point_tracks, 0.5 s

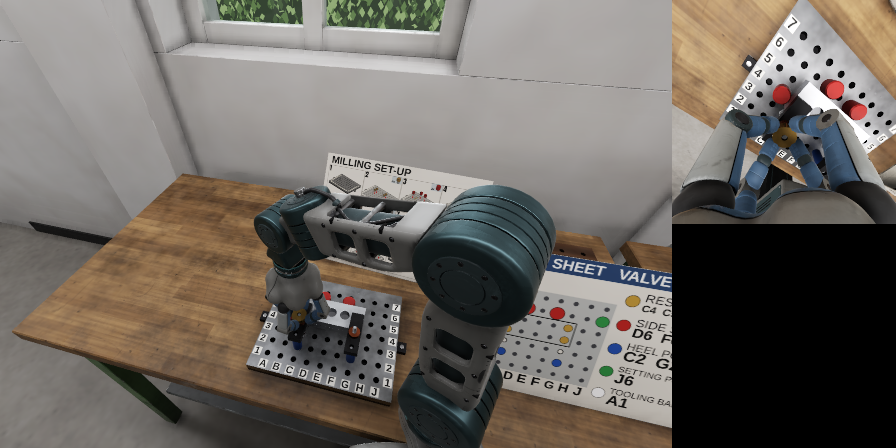R -79 190 649, 0 73 68, 94 23 -24, 26, tips 0 -21 157, 23 0 157, 0 23 157, -22 0 157. Base. Head 14 43. Camera 1553, 0 -73 -68
0: (292.5, 278.3, 0.567)
1: (287.9, 309.7, 0.655)
2: (307.6, 316.2, 0.644)
3: (0.000, -0.021, 0.157)
4: (0.023, 0.000, 0.157)
5: (0.000, 0.023, 0.157)
6: (-0.022, 0.000, 0.157)
base: (0.000, 0.000, 0.000)
head: (0.249, 0.751)

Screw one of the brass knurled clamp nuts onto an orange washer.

0: (292.7, 278.4, 0.568)
1: (284.7, 306.2, 0.662)
2: (311.6, 319.7, 0.639)
3: (0.000, -0.034, 0.157)
4: (0.034, 0.000, 0.157)
5: (0.000, 0.033, 0.157)
6: (-0.033, 0.000, 0.157)
head: (0.247, 0.752)
